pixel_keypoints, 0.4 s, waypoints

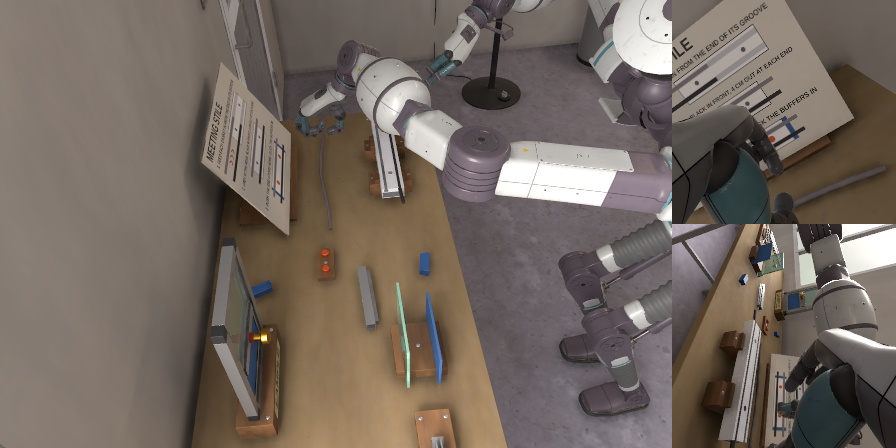R 247 -394 1502, -62 47 63, -32 59 -74, 47, tips 22 11 154, 22 104 155, 9 55 93. L -37 -239 1538, 11 70 71, 99 -14 -1, 12, tips 24 -35 133, 26 -81 135, 9 -54 93. Base. Camera 1024, -10 -69 -71

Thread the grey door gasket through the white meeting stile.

R625233499594270501589286497t500500500i500500500m500500500 L477344545490394542477397543t500500501m499500500 B500500500
